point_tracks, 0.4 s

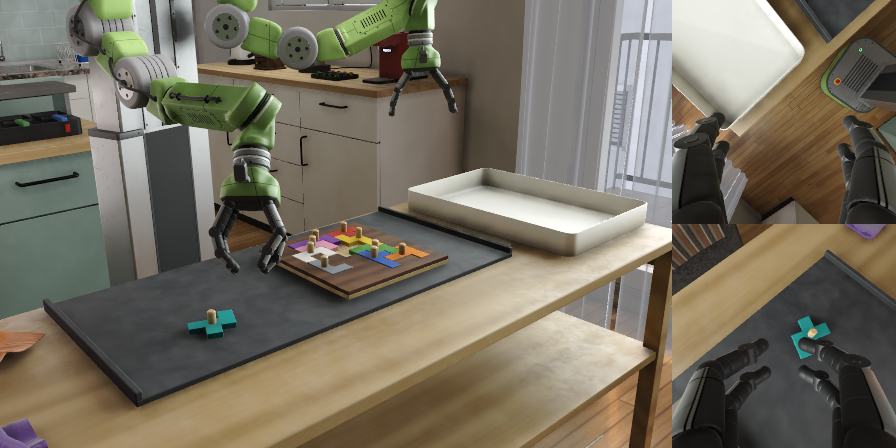R -136 60 1045, 0 97 -24, -100 1 5, 32, tips 18 -24 146, 18 24 146, -18 24 147, -18 -24 147. L 211 -282 1653, 6 98 21, -100 4 8, 126, tips 18 74 147, 18 -74 147, -18 -74 147, -18 74 147. Base. Camera 484, -2 -95 -32
0: (249.8, 187.4, 1.074)
1: (263.7, 261.6, 1.044)
2: (230.4, 261.8, 1.047)
3: (0.018, -0.024, 0.146)
4: (0.018, 0.024, 0.146)
5: (-0.018, 0.024, 0.147)
6: (-0.018, -0.024, 0.147)
10: (419.7, 57.6, 1.627)
11: (391.3, 109.6, 1.658)
12: (451.3, 106.3, 1.647)
13: (0.018, 0.074, 0.147)
14: (0.018, -0.074, 0.147)
15: (-0.018, -0.074, 0.147)
16: (-0.018, 0.074, 0.147)
base: (0.000, 0.000, 0.000)

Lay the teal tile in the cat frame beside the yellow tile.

0: (219.0, 201.1, 1.026)
1: (225.7, 280.3, 0.993)
2: (192.1, 278.2, 1.004)
3: (0.018, -0.025, 0.147)
4: (0.018, 0.025, 0.147)
5: (-0.018, 0.025, 0.147)
6: (-0.018, -0.024, 0.146)
10: (419.3, 57.4, 1.627)
11: (390.9, 109.4, 1.658)
12: (451.0, 106.1, 1.647)
